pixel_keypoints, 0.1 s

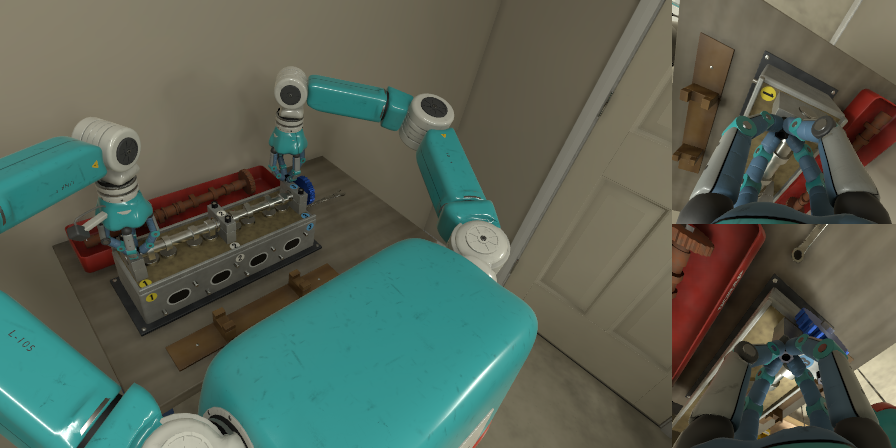R -117 -116 998, -12 75 65, 58 58 -57, 8, tips 0 -8 123, 11 0 122, 0 13 123, -10 0 122. L -362 45 756, -13 75 64, -92 16 -37, 8, tips 0 8 122, 10 0 122, 0 -14 123, -11 0 122. Base. Camera 732, 12 -76 -64

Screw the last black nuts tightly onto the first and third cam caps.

R452357499450422498450429499t500509495i487503492m501483491r513503493 L285459503293537509304540496t500494497i487497493m500515492r513497493 B500500500
